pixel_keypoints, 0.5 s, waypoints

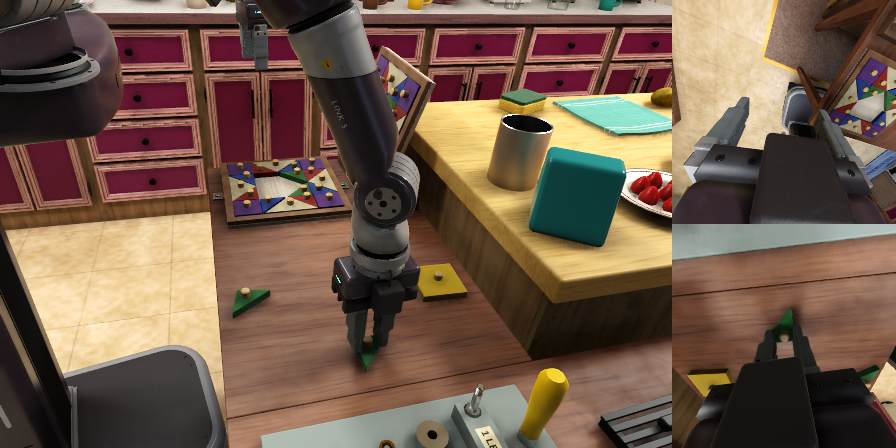R 42 148 636, -6 84 55, -94 14 -31, 26. L -188 -382 1107, -4 83 56, 42 52 -74, 94. Base. Camera 502, 5 -83 -55

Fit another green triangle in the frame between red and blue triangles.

R541546489538652484525657496 L415168500426262500411243500 B500500500
